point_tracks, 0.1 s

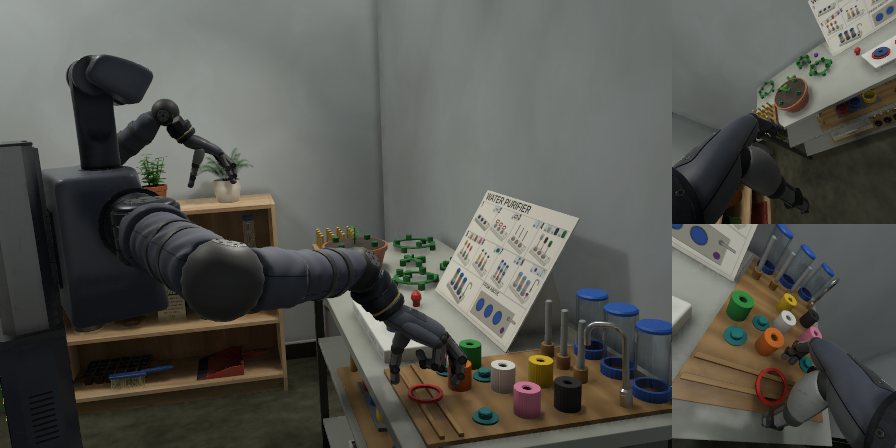R 149 257 983, 5 98 20, 100 -3 -9, 82, tips 15 -2 124, 24 95 125, 6 95 125, -10 41 66, -21 39 59. L -344 -118 1627, 5 98 20, -93 12 -36, 96, tips 15 12 123, 21 -106 124, 4 -106 125, -13 -107 122, -28 -104 102. Base. Camera 502, -5 -98 -20
0: (422.2, 308.1, 0.959)
1: (393.1, 376.1, 0.987)
2: (454.5, 375.6, 0.978)
3: (0.015, -0.002, 0.124)
4: (0.024, 0.095, 0.125)
5: (0.006, 0.095, 0.125)
6: (-0.010, 0.041, 0.066)
7: (-0.021, 0.039, 0.059)
10: (207.3, 137.2, 1.603)
11: (190.2, 182.6, 1.606)
12: (231.9, 178.7, 1.648)
13: (0.015, 0.012, 0.123)
14: (0.021, -0.106, 0.124)
15: (0.004, -0.106, 0.125)
16: (-0.013, -0.107, 0.122)
17: (-0.028, -0.104, 0.102)
base: (0.000, 0.000, 0.000)

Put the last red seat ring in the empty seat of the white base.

0: (422.0, 309.2, 0.960)
1: (393.1, 377.1, 0.989)
2: (454.4, 376.6, 0.979)
10: (207.4, 137.3, 1.604)
11: (190.3, 182.7, 1.607)
12: (232.0, 178.7, 1.648)
base: (0.000, 0.000, 0.001)
